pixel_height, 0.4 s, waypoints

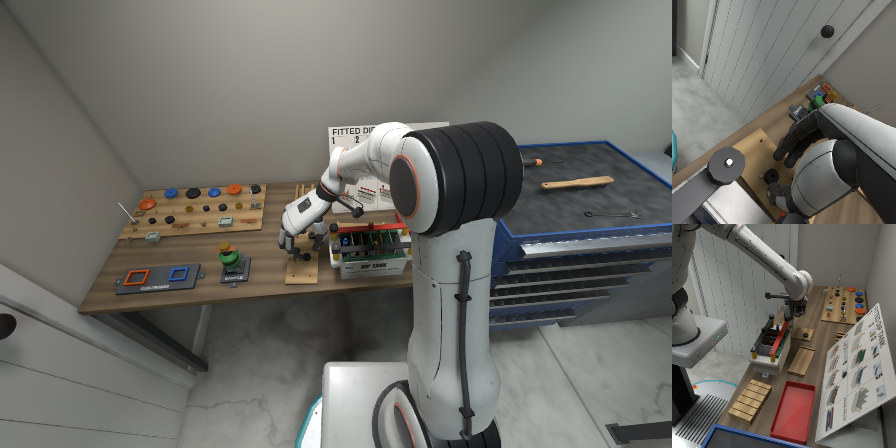R -89 651 474, 1 100 -1, -94 0 -35, 35, tips 21 39 176, 34 94 178, 9 95 178, -14 57 94, -30 55 84. Base. Camera 710, 0 75 66, 100 0 0

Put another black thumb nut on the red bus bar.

R306253034501500501500t500500500i500500500m500500500r500500500l501501500 B500500500
